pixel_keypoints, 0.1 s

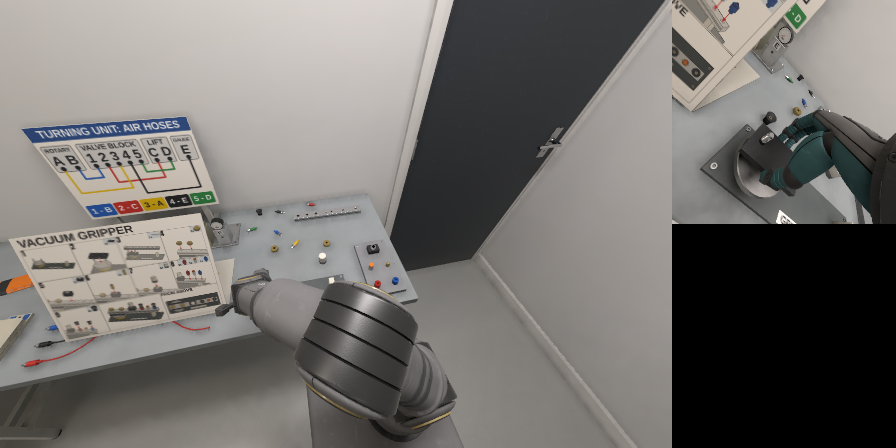R -207 195 649, -2 69 73, -20 -71 67, 43, tips 13 9 104, 18 65 105, 4 66 105. Base. Camera 1518, 0 -69 -72

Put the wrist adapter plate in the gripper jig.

R419568511429612518429589502t501514499i500490499m500496499
